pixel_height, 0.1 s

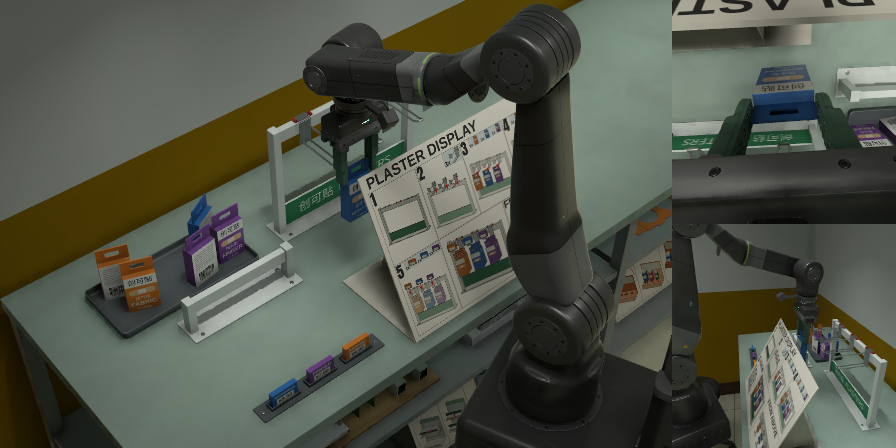R 15 1150 1404, 1 100 -6, -74 -3 -67, 55. Base. Camera 1363, -1 67 74, 100 2 0

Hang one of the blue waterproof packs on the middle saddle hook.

R380157204504504500494 B500500500
